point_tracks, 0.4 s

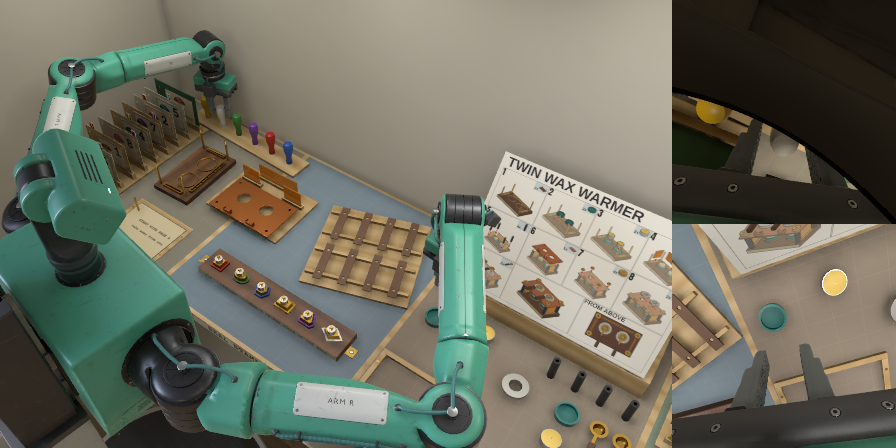R 227 125 1277, 1 68 73, 71 51 -49, 32. L -334 -328 1821, 3 68 73, 94 24 -26, 44. Base. Camera 1166, -1 -68 -73
0: (454.2, 245.6, 1.190)
1: (436.8, 277.5, 1.290)
2: (457.0, 291.7, 1.264)
10: (212.9, 74.6, 1.733)
11: (229.7, 112.0, 1.813)
12: (210.1, 107.7, 1.829)
base: (0.000, 0.000, 0.000)

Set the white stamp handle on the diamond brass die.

10: (212.9, 74.6, 1.733)
11: (225.0, 111.0, 1.817)
12: (214.8, 108.8, 1.825)
